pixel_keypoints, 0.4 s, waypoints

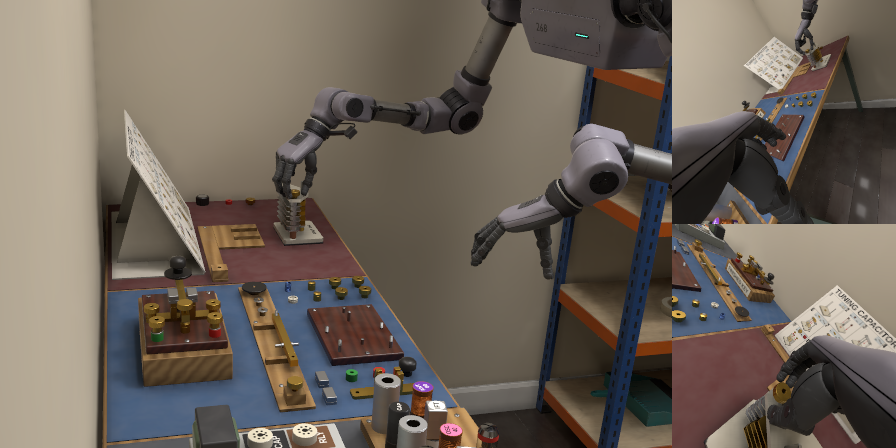R -93 -76 1921, -9 94 33, -76 14 -63, 32, tips 15 23 124, 23 70 125, 5 70 125, -11 40 66, -27 37 59. L 303 67 1414, -10 93 36, 90 23 -36, 96, tips 15 12 123, 26 -105 124, 5 -106 125, -16 -106 122, -40 -102 103. Base. Camera 721, 5 -94 -34

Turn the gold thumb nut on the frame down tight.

R460373501458445502458453497t500501500i500500500m500499500r500501500l500500500 L688459500709570500643545500 B500500500
